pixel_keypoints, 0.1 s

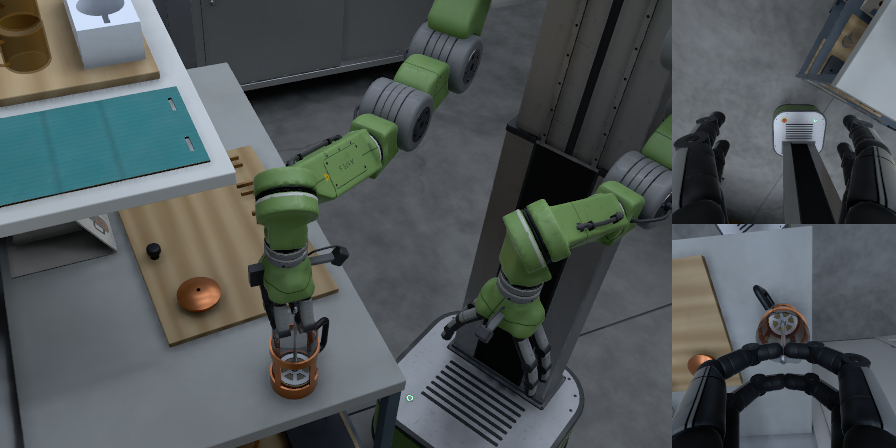R -75 147 1131, -5 72 69, 33 67 -67, 0, tips 18 -8 131, 18 8 131, -18 6 129, -18 -5 129. L 239 196 1132, -7 72 69, -75 -49 44, 126, tips 18 74 147, 18 -74 147, -18 -74 147, -18 74 147. Base. Camera 1901, 4 -72 -69

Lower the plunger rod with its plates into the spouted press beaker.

R449571508448645506451657508t500509493i498483488m500487492r500512492 L674615500 B500500500
